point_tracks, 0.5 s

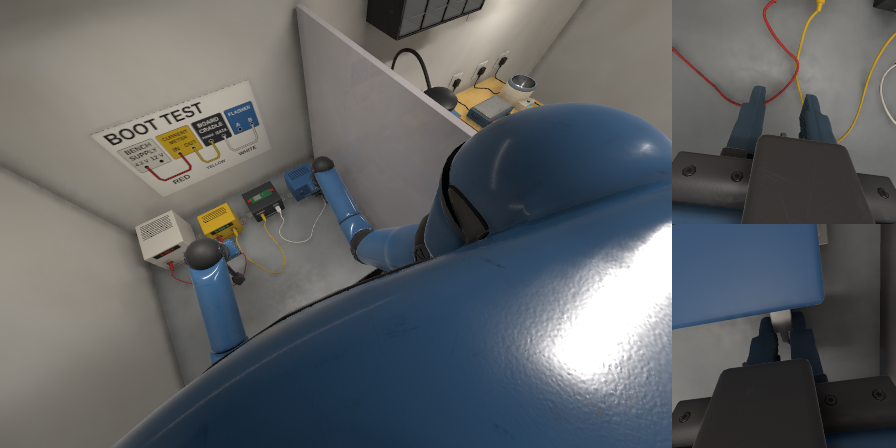R -80 -138 971, -16 24 96, 83 -49 26, 16. L -346 102 726, -21 15 97, 83 -49 26, 35. Base. Camera 839, 0 -46 -89
0: (319.1, 179.5, 0.856)
1: (313.1, 193.1, 0.966)
2: (320.2, 189.3, 0.975)
10: (217.2, 253.9, 0.610)
11: (236.1, 249.9, 0.733)
12: (220.0, 258.9, 0.719)
base: (0.000, 0.000, 0.000)

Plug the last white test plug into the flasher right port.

0: (319.1, 179.8, 0.855)
1: (311.6, 194.1, 0.964)
2: (321.7, 188.8, 0.977)
10: (217.2, 254.0, 0.610)
11: (236.1, 250.0, 0.733)
12: (219.9, 259.0, 0.718)
